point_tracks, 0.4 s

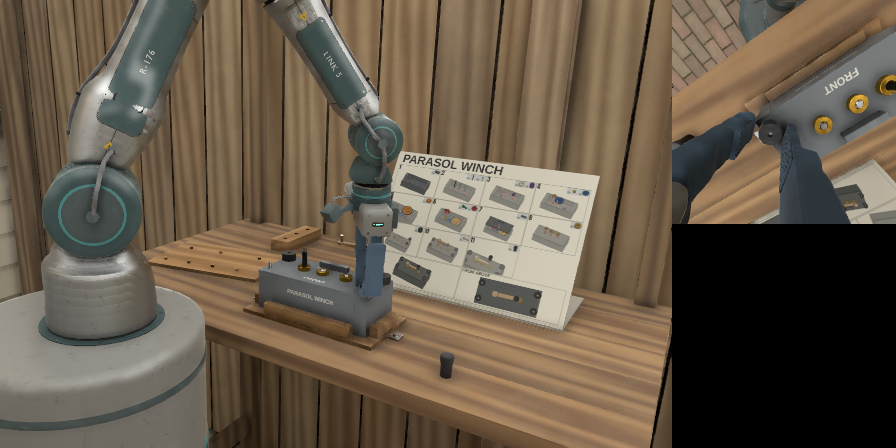R 50 96 1026, -4 94 35, -16 -35 92, 36. Base. Camera 465, 4 -96 -27
0: (368.7, 213.3, 0.984)
1: (367.7, 286.8, 1.000)
2: (360.9, 272.4, 1.052)
base: (0.000, 0.000, 0.000)

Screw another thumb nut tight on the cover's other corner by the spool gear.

0: (366.3, 214.0, 0.981)
1: (372.6, 285.7, 1.007)
2: (342.8, 276.7, 1.029)
